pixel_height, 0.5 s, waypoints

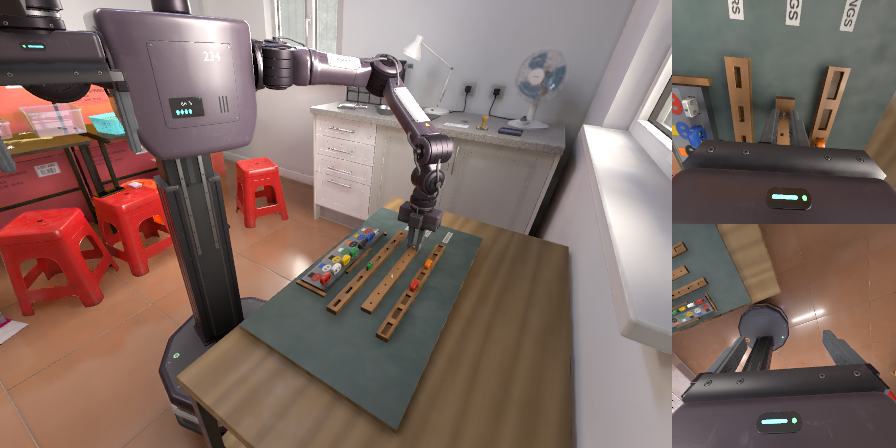R -306 115 354, 0 100 0, -75 0 -66, 110. L 248 495 740, 0 100 0, 83 0 -55, 14. Base. Camera 536, 2 50 86, 100 -3 0

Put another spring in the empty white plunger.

R074149420 L413244040500500500493 B500500500
